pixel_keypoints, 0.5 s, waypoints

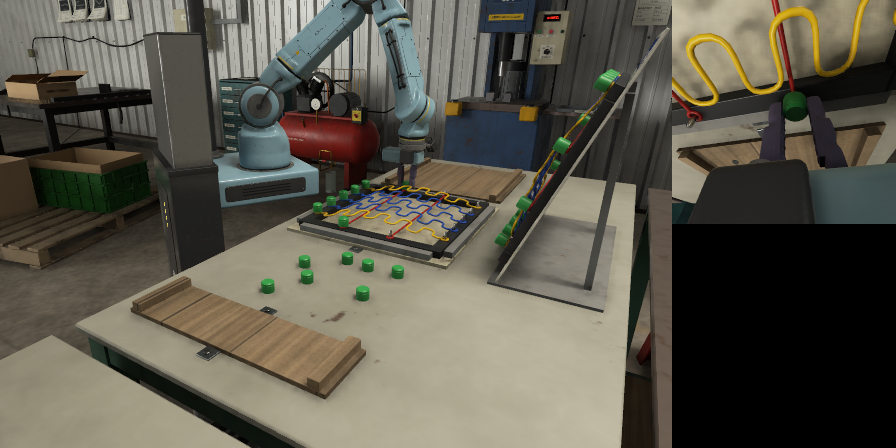R 198 -111 1232, 0 93 36, -85 -19 49, 21. Base. Camera 375, 0 -93 -36

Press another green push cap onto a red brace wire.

R575368498582437496563433500 B500500500
